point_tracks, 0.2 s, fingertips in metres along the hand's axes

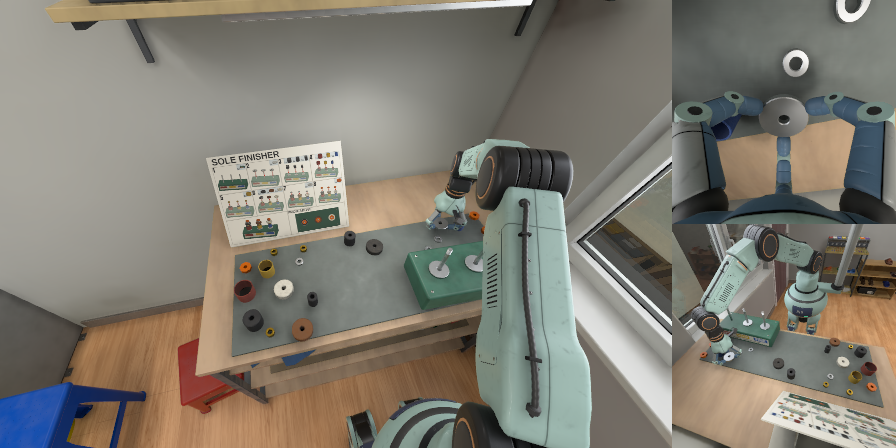R 368 0 920, -1 65 76, -85 -40 34, 51, tips 0 -34 134, 29 17 134, -28 16 134. Base. Camera 1534, 0 -65 -76
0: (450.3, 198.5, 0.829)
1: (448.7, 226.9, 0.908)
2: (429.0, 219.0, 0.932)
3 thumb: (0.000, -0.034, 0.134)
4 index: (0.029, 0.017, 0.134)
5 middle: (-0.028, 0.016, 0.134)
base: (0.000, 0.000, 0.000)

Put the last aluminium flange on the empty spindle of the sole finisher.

0: (458.8, 191.4, 0.789)
1: (454.0, 220.8, 0.871)
2: (437.6, 214.5, 0.889)
3 thumb: (0.000, -0.030, 0.133)
4 index: (0.025, 0.014, 0.133)
5 middle: (-0.024, 0.014, 0.133)
